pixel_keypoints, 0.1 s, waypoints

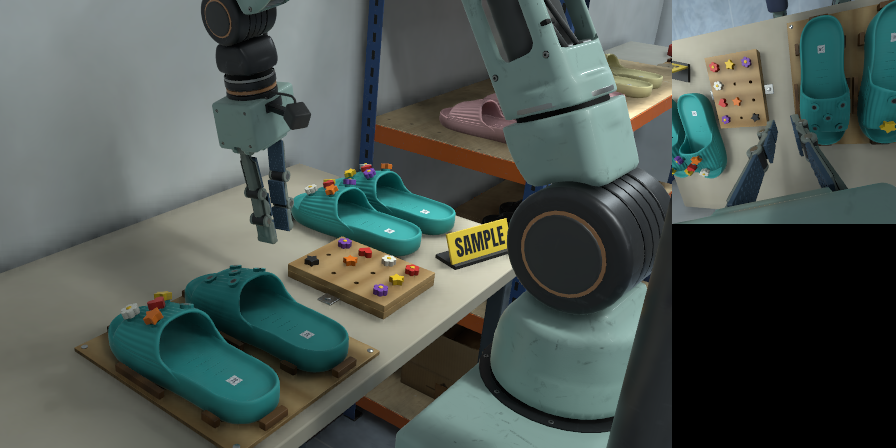R -84 -4 998, 11 88 47, -50 46 -74, 26. Base. Camera 535, 5 -91 -42

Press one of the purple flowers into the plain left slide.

R442369524460478523443500523 B500500500
